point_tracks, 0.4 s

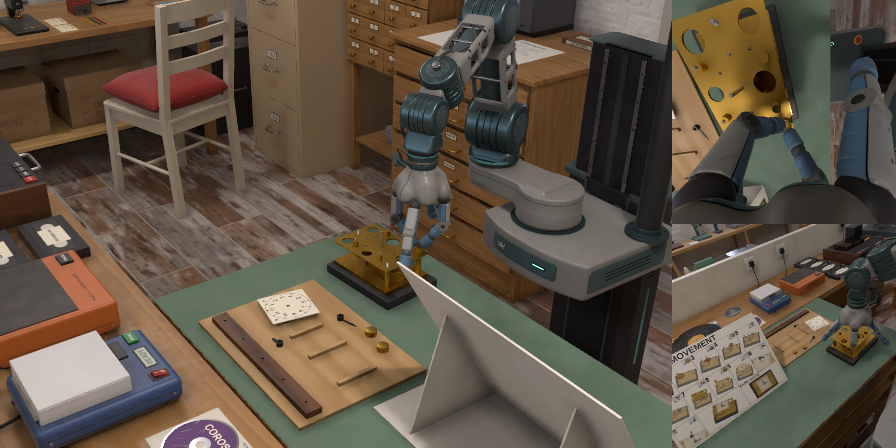R 164 29 1637, 1 88 47, 94 15 -30, 3, tips 0 -10 157, 109 0 150, 0 11 157, -107 0 151. Base. Camera 1725, -1 -88 -47
0: (420.5, 182.8, 1.580)
1: (412.5, 237.0, 1.640)
2: (423.7, 238.8, 1.633)
3: (0.000, -0.010, 0.157)
4: (0.109, 0.000, 0.150)
5: (0.000, 0.011, 0.157)
6: (-0.107, 0.000, 0.151)
base: (0.000, 0.000, 0.000)

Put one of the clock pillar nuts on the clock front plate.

0: (420.1, 183.5, 1.580)
1: (415.7, 236.1, 1.645)
2: (419.6, 240.9, 1.628)
3: (0.000, -0.007, 0.155)
4: (0.111, 0.000, 0.148)
5: (0.000, 0.006, 0.154)
6: (-0.110, 0.000, 0.148)
